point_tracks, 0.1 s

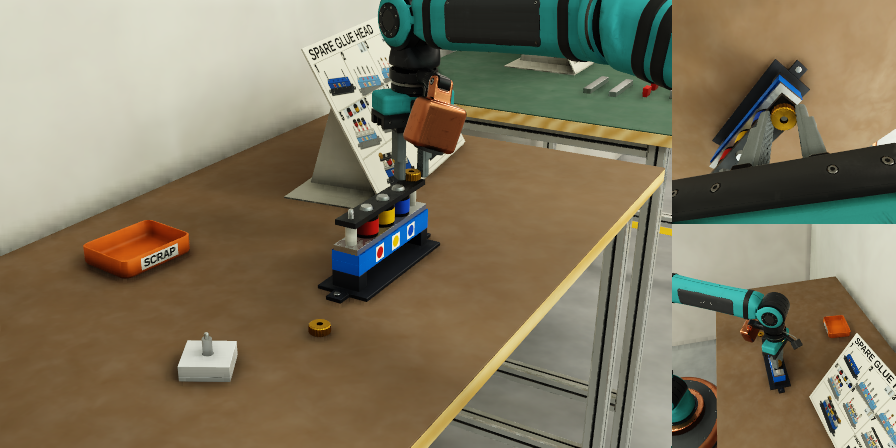R 112 -81 1354, 1 92 38, 93 -14 33, 26. Camera 573, -1 -92 -39
0: (412.2, 88.9, 1.308)
1: (396.1, 170.3, 1.346)
2: (424.5, 166.4, 1.361)

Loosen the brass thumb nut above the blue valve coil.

0: (412.2, 89.2, 1.308)
1: (404.2, 169.5, 1.351)
2: (416.4, 167.8, 1.357)
